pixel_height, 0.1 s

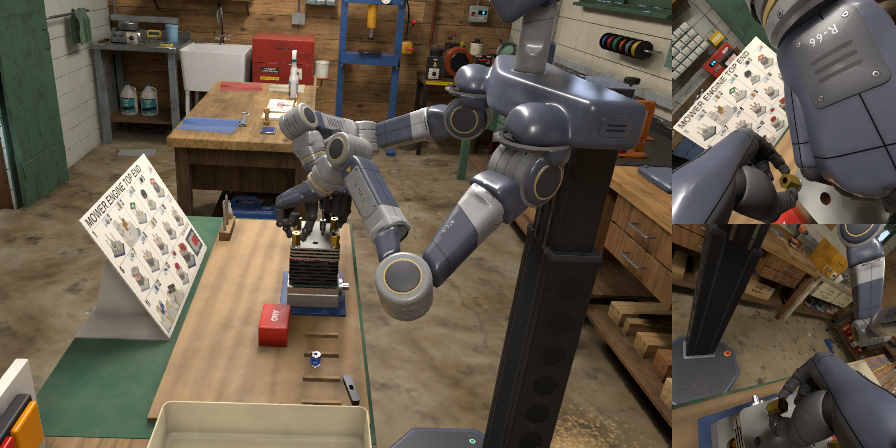R 26 528 1203, 0 100 -1, 72 -1 -69, 8, tips 15 30 124, 15 63 125, 6 44 74, -10 41 66, -21 39 59. L -55 527 1118, 0 100 1, 92 0 -40, 6, tips 15 -32 124, 16 -64 125, 6 -43 72, -10 -41 65, -22 -39 58. Base. Camera 722, 2 41 91, 100 -6 0

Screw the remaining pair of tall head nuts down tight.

R333219194501505500492t501518495i503483495m500500497r500500497l500500497 L295233195500504500494t502481493i502517494m500500497r500500497l501499497 B500500500
